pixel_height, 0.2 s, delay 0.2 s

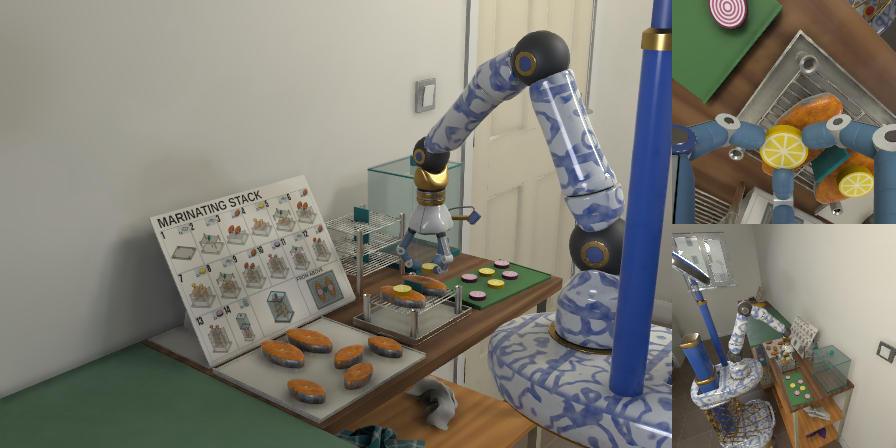R 192 609 1580, 1 100 1, -55 1 -83, 33, tips 0 -25 132, 21 12 132, -22 12 132. Base. Camera 704, 0 30 95, 100 1 0

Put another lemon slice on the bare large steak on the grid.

R423276084499500500485t500502499i496498498m504498498 B500500500
